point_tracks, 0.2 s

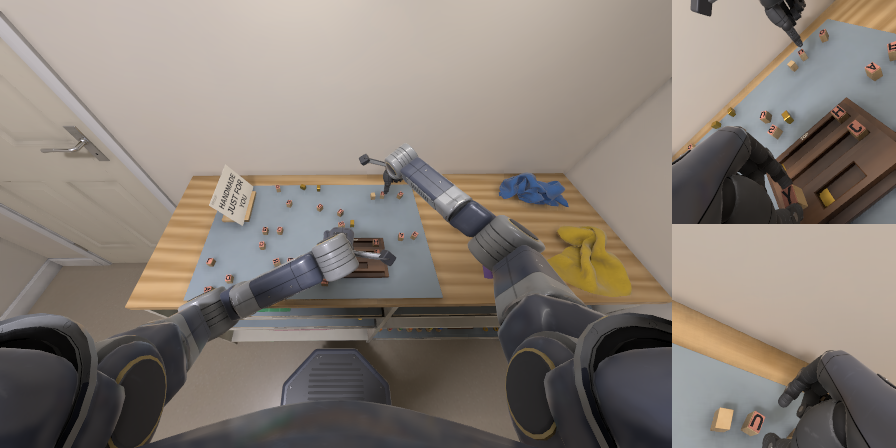R 187 -138 824, 0 58 81, 26 -79 56, 16, tips 15 25 124, 15 69 126, 7 44 74, -10 40 66, -21 39 59. L 23 89 633, -1 59 81, -10 81 -58, 7, tips 15 -30 124, 16 -60 125, 7 -45 63, -10 -42 56, -22 -42 51. Base. Head 0 54. Camera 664, 0 -58 -82
0: (392.8, 158.8, 0.726)
1: (385.3, 188.9, 0.813)
2: (386.6, 182.0, 0.834)
3: (0.015, 0.025, 0.124)
4: (0.015, 0.069, 0.126)
5: (0.007, 0.044, 0.074)
6: (-0.010, 0.040, 0.066)
7: (-0.021, 0.039, 0.059)
10: (345.0, 230.9, 0.535)
11: (342.8, 258.9, 0.625)
12: (343.6, 250.3, 0.641)
13: (0.015, -0.030, 0.124)
14: (0.016, -0.060, 0.125)
15: (0.007, -0.045, 0.063)
16: (-0.010, -0.042, 0.056)
17: (-0.022, -0.042, 0.051)
base: (0.000, 0.000, 0.000)
head: (-0.001, 0.951)

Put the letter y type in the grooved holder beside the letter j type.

0: (393.0, 158.9, 0.726)
1: (385.4, 188.9, 0.814)
2: (386.7, 182.0, 0.834)
4: (0.015, 0.069, 0.125)
5: (0.006, 0.044, 0.073)
6: (-0.010, 0.041, 0.066)
7: (-0.022, 0.039, 0.059)
10: (364.0, 233.3, 0.539)
11: (359.8, 259.3, 0.631)
12: (359.5, 253.0, 0.643)
13: (0.016, -0.042, 0.120)
14: (0.018, -0.049, 0.121)
head: (-0.002, 0.950)
